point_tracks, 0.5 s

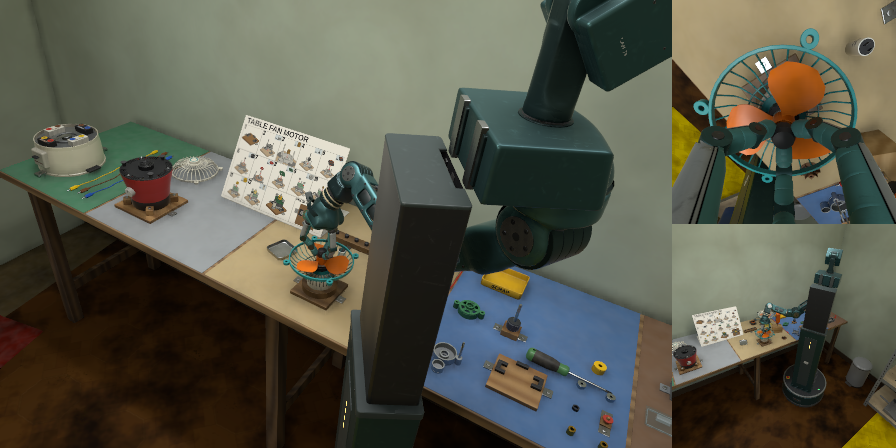R -36 72 1328, -7 83 56, 100 7 2, 19, tips 0 -18 151, 15 9 152, -15 9 151. Base. Camera 1747, 7 -82 -56
0: (323.9, 212.2, 1.261)
1: (314.2, 249.4, 1.328)
2: (328.8, 250.4, 1.328)
3: (0.000, -0.018, 0.151)
4: (0.015, 0.009, 0.152)
5: (-0.015, 0.009, 0.151)
base: (0.000, 0.000, 0.000)

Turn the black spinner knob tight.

0: (323.9, 212.1, 1.260)
1: (315.2, 246.7, 1.336)
2: (327.2, 252.4, 1.319)
3: (0.000, -0.020, 0.152)
4: (0.016, 0.010, 0.152)
5: (-0.016, 0.009, 0.151)
